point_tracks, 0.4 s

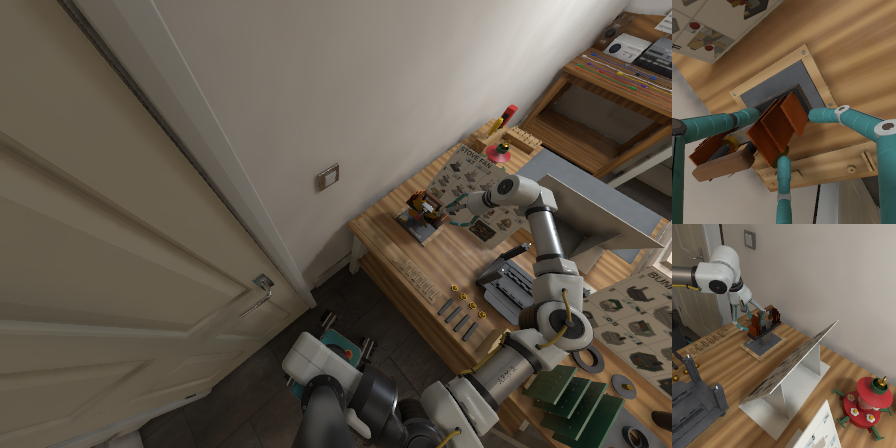R 457 -38 924, -21 20 96, -39 88 -27, 61, tips 0 -37 200, 31 19 200, -32 18 199. Base. Camera 994, -1 -47 -88
0: (468.4, 205.7, 0.809)
1: (448.3, 205.3, 0.935)
2: (443.3, 222.3, 0.913)
3: (0.000, -0.037, 0.200)
4: (0.031, 0.019, 0.200)
5: (-0.032, 0.018, 0.199)
base: (0.000, 0.000, 0.000)

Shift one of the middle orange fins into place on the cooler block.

0: (466.7, 206.9, 0.819)
1: (447.0, 206.3, 0.945)
2: (442.0, 223.3, 0.923)
4: (0.032, 0.019, 0.200)
